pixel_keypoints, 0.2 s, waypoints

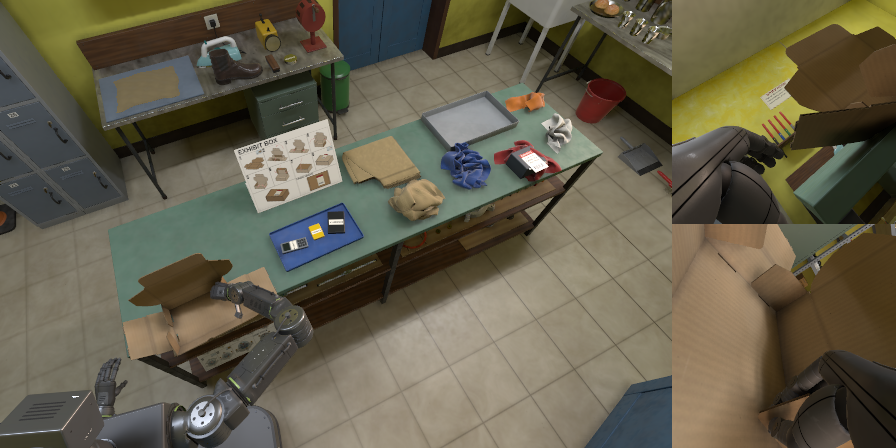R -443 280 1408, -15 25 96, -98 -14 -12, 0, tips 12 34 102, 18 43 105, 3 44 105, -10 47 101, -23 49 91. L -745 513 1260, -4 -38 92, 4 92 38, 81, tips 12 11 103, 18 -89 104, 4 -90 106, -11 -90 102, -23 -88 85. Base. Camera 2177, -1 -53 -85

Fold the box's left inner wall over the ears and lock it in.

R381604505388607505383607505t504523488i498484492m501492496r500499500l500500500 L286756512306729509299700513t500500500m500501500 B500500500
